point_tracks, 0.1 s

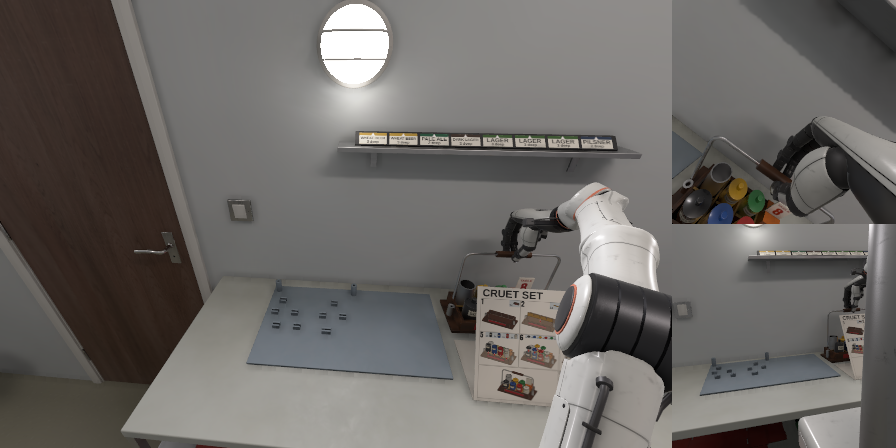R 542 85 879, 2 79 61, 3 -61 79, 14, tips 22 47 176, 33 82 178, 8 82 178, -14 60 80, -31 60 72. Base. Camera 785, 0 -87 -49
0: (527.8, 219.5, 0.805)
1: (515.0, 254.7, 0.865)
2: (509.9, 247.1, 0.892)
3: (0.022, 0.047, 0.176)
4: (0.033, 0.082, 0.178)
5: (0.008, 0.082, 0.178)
6: (-0.014, 0.060, 0.080)
7: (-0.031, 0.060, 0.072)
base: (0.000, 0.000, 0.000)

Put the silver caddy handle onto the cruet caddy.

0: (526.4, 222.3, 0.809)
1: (512.9, 255.6, 0.875)
2: (509.9, 251.1, 0.891)
3: (0.025, 0.076, 0.165)
4: (0.031, 0.067, 0.172)
5: (0.008, 0.067, 0.171)
6: (-0.015, 0.060, 0.080)
